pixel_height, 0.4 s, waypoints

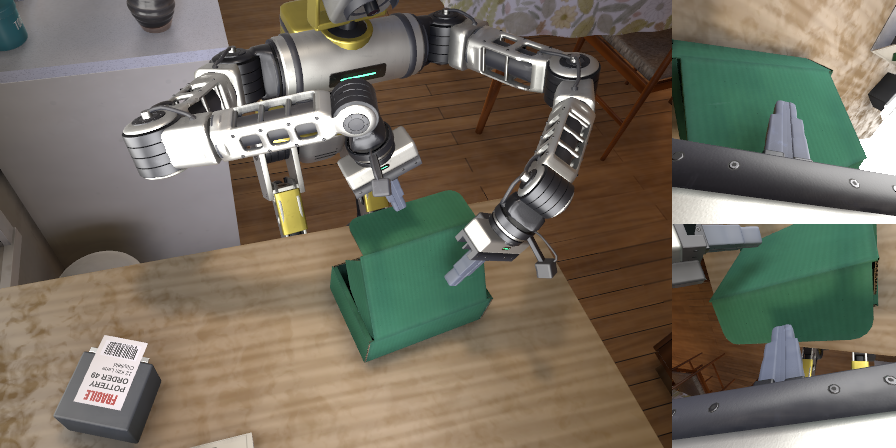R 140 689 556, 41 91 -2, -86 38 -35, 0. L 243 777 469, -46 86 -19, -80 -50 -32, 0. Base. Camera 952, 5 81 59, 100 -6 0

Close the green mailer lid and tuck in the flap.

R382202211500499500500 L444269158500499500501 B500500500
